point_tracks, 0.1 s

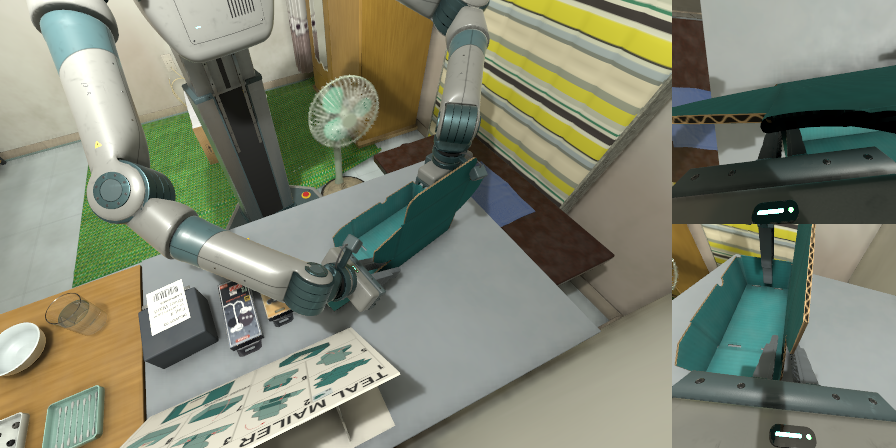R 123 100 694, 65 -2 76, 59 64 -49, 23. L 256 -41 797, 6 60 80, -80 50 -32, 8. Base. Camera 661, -6 -60 -80
0: (357.4, 274.4, 0.603)
1: (382.0, 259.9, 0.704)
2: (394.6, 273.1, 0.683)
10: (441.0, 174.4, 0.702)
11: (427.4, 210.0, 0.793)
12: (434.9, 204.8, 0.802)
base: (0.000, 0.000, 0.000)

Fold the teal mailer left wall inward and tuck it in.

0: (358.7, 273.8, 0.602)
1: (381.2, 259.0, 0.707)
2: (396.5, 275.0, 0.682)
10: (440.5, 175.9, 0.704)
11: (427.3, 210.5, 0.797)
12: (434.0, 205.8, 0.805)
base: (0.000, 0.000, -0.001)
